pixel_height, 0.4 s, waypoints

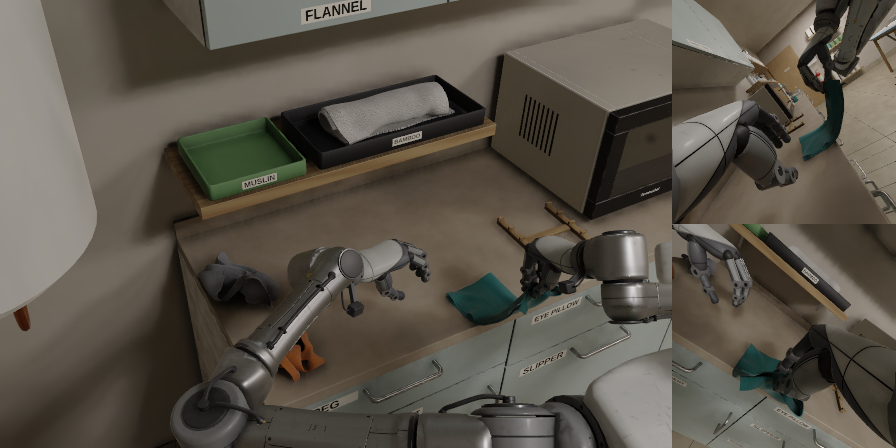R 358 872 951, -9 98 18, -44 -20 87, 0, tips 17 40 135, 25 55 136, 5 53 136, -12 52 132. L 136 893 981, 45 85 28, -72 53 -45, 40, tips 14 -23 134, 25 -78 135, 7 -79 136, -11 -79 131. Base. Camera 996, 0 61 80, 100 1 0

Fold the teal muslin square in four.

R531282134496498499501t502521492i497489495m500492496r500500500 L410284103500500500499t500499500i500500500m500501500r500501500 B501500500
